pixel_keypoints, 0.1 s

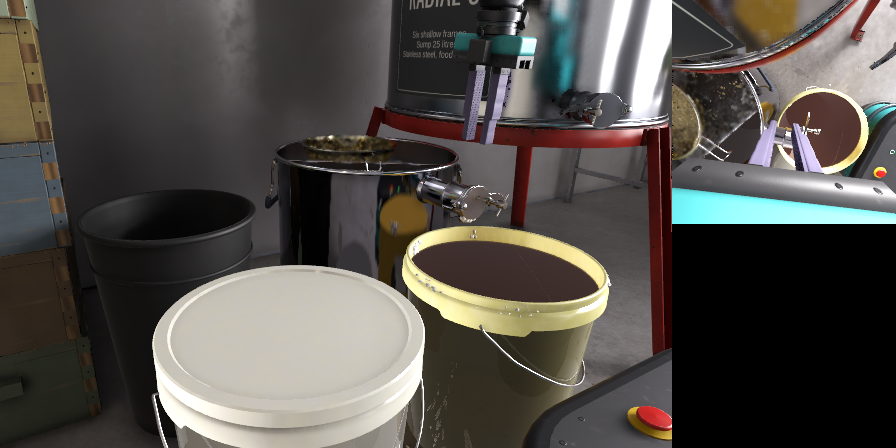R 253 -159 849, -6 92 38, 61 34 -72, 28. Camera 632, 1 -94 -33

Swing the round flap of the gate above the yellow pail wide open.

R672288482651391479674398475
